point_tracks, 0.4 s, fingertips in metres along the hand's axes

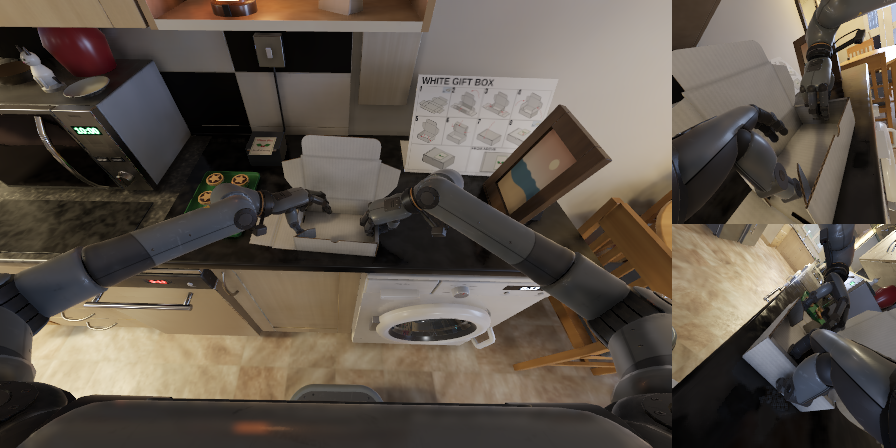R 114 19 691, -5 46 88, -100 -6 -3, 3, tips 16 41 121, 25 61 124, 6 60 122, -13 42 56. L -59 -11 673, 44 53 73, -70 71 -9, 73, tips 16 -1 123, 28 -91 125, 6 -91 124, -13 -40 66. Base. Head 1 52. Camera 590, 0 -61 -79
0: (385.8, 207.5, 0.585)
1: (379.9, 230.2, 0.692)
2: (371.7, 229.7, 0.691)
3 thumb: (0.016, 0.041, 0.121)
4 index: (0.025, 0.061, 0.124)
5 middle: (0.006, 0.060, 0.122)
6 ring: (-0.013, 0.042, 0.056)
10: (287.7, 191.5, 0.586)
11: (301.0, 231.2, 0.669)
12: (325.3, 206.8, 0.677)
13 thumb: (0.016, -0.001, 0.123)
14 index: (0.028, -0.091, 0.125)
15 middle: (0.006, -0.091, 0.124)
16 ring: (-0.013, -0.040, 0.066)
base: (0.000, 0.000, 0.000)
head: (0.014, 0.914)

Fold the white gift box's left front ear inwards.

0: (385.3, 212.6, 0.602)
1: (379.7, 235.0, 0.707)
2: (372.7, 234.6, 0.706)
3 thumb: (0.020, 0.065, 0.109)
4 index: (0.024, 0.046, 0.119)
5 middle: (0.006, 0.048, 0.118)
6 ring: (-0.013, 0.042, 0.057)
10: (297.6, 194.2, 0.584)
11: (306.3, 235.4, 0.663)
12: (332.8, 214.2, 0.672)
13 thumb: (0.017, -0.004, 0.124)
15 middle: (0.006, -0.092, 0.125)
